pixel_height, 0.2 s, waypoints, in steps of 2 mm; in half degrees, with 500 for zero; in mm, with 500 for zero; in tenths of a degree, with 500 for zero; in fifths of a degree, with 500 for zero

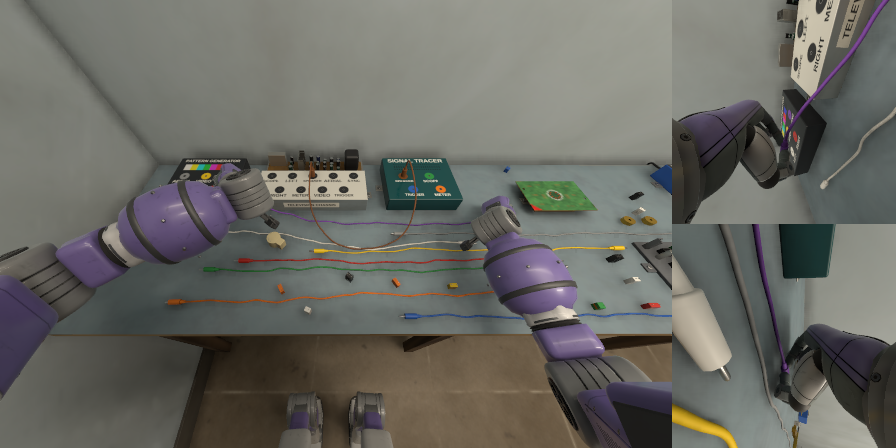R 484 523 370, 79 61 -1, 1 0 100, 0, tips 18 36 105, 19 59 106, 7 43 69, -10 40 61. L -289 414 371, -79 61 4, -5 -1 -100, 1, tips 18 -34 107, 19 -56 108, 6 -44 63, -10 -42 56. Base. Head 0 55. Camera 1325, 0 82 57, 100 0 0

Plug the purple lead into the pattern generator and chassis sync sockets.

R505222402500500500499t501505498i501495498m500500497r500501498 L218196455500500500499t501489495i501509495m500500500r500500500 B500500500
